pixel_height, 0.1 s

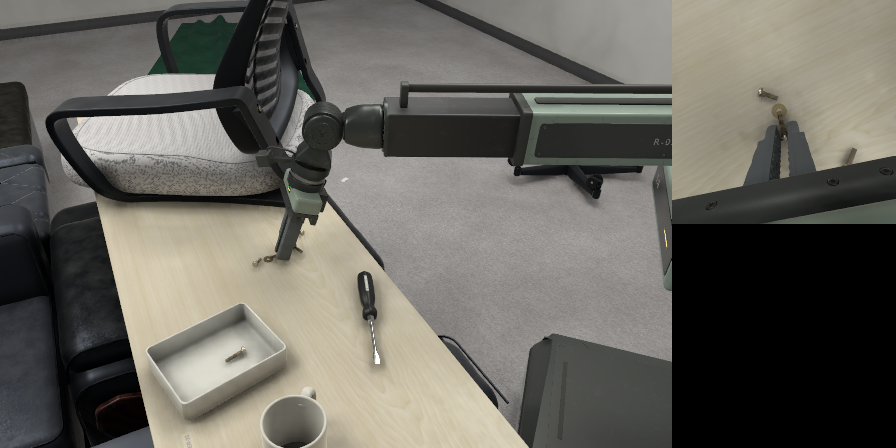R -100 677 881, -30 95 -7, -23 0 97, 11. Camera 693, 0 57 82, 100 0 0

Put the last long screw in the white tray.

R282250016500500500489
